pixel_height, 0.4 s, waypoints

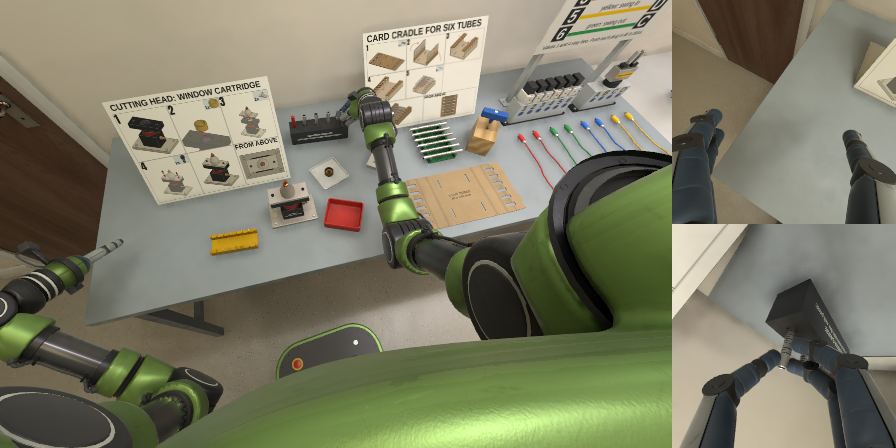R 22 656 748, -48 72 50, -39 34 -86, 7, tips 0 -12 144, 12 16 146, -12 8 144. L -593 632 219, -40 77 50, 77 -2 64, 126, tips 0 75 145, 12 -74 147, -12 -74 147. Base. Camera 755, 0 89 45, 100 0 0

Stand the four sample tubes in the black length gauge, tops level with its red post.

R342114089500500500493t500511495i500500500m500486493 L085261122500500500500 B500500500
